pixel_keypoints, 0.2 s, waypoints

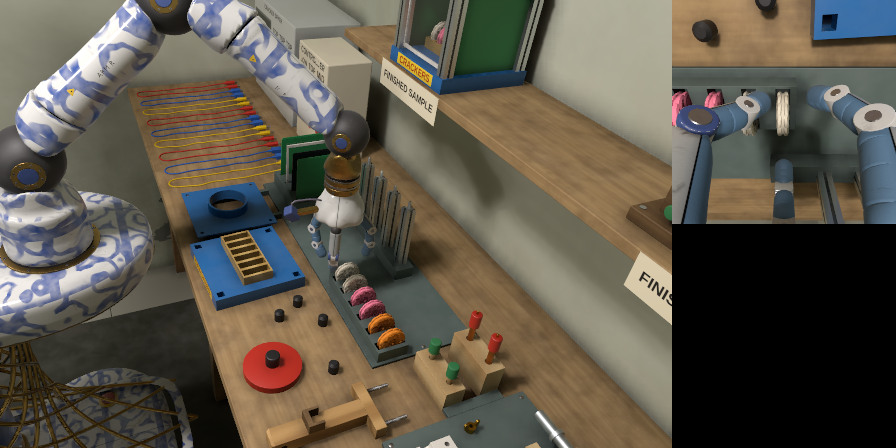R -2 59 1037, -7 81 58, 11 -58 81, 59, tips 0 -21 149, 25 14 150, -55 32 147. Base. Camera 737, 7 -81 -59

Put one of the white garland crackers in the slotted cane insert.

R503466500496566502500528498t500505499i498499500m498501500 B500500500
